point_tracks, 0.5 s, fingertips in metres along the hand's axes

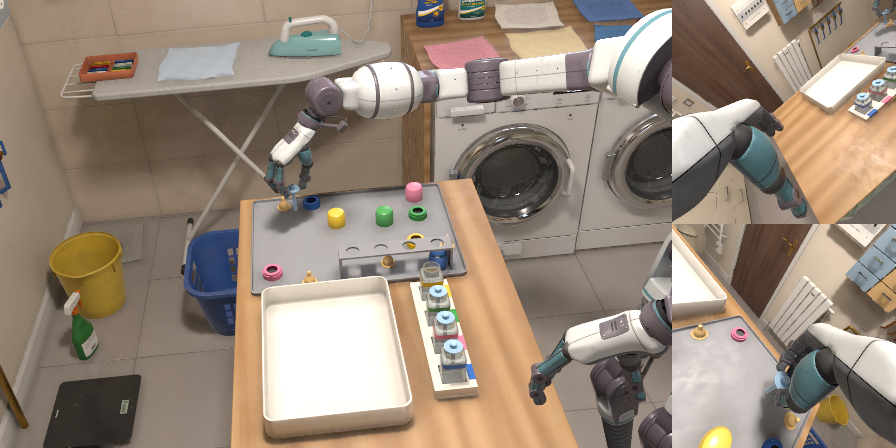R -113 -99 2010, 4 78 62, -88 32 -34, 32, tips 21 31 154, 34 83 154, 9 84 155. L 380 249 1154, 6 80 60, 99 3 -14, 119, tips 21 14 152, 30 -130 154, 6 -130 154. Base. Camera 1268, -6 -80 -60
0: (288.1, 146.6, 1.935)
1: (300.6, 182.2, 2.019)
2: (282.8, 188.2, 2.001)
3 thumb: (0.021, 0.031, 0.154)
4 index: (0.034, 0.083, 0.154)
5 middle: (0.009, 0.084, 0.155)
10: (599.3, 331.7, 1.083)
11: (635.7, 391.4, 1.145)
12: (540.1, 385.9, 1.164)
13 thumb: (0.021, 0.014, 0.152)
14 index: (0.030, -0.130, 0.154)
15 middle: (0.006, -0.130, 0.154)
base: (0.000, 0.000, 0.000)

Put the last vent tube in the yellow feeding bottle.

0: (322.9, 155.5, 1.852)
1: (331.9, 193.0, 1.933)
2: (319.3, 198.2, 1.919)
3 thumb: (0.022, 0.036, 0.152)
4 index: (0.034, 0.081, 0.154)
5 middle: (0.009, 0.082, 0.154)
10: (599.4, 331.0, 1.083)
11: (635.9, 390.9, 1.145)
12: (540.3, 385.4, 1.164)
